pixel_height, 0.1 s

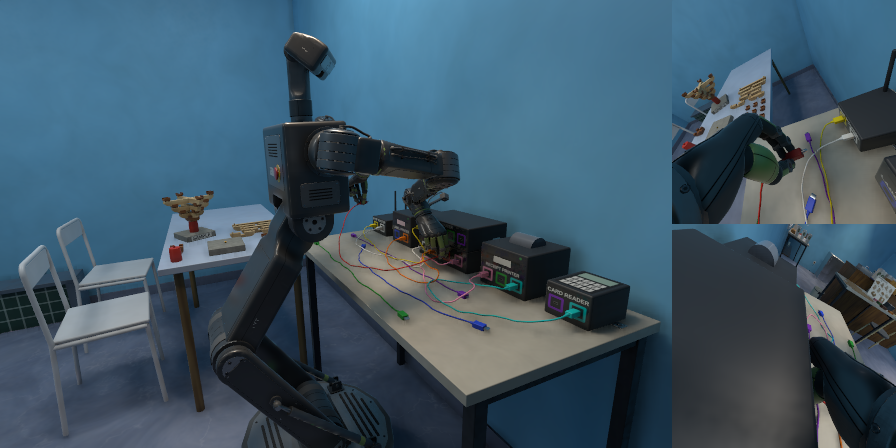R 334 399 1140, 17 99 -3, 17 -6 -98, 6, tips 13 38 123, 23 59 126, 5 59 125, -10 43 56, -22 42 50. L 90 258 1440, 12 98 15, 56 6 -83, 6, tips 15 -35 124, 25 -57 126, 7 -55 125, -10 -43 56, -22 -42 51. Base. Camera 444, -1 24 97, 100 5 0

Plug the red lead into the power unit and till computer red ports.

R442252048501500498494t505522491i498486495m501488495r500500500l500500500 L360200186500500500494t502481493i497511496m499509496r499500500l500500500 B500500500
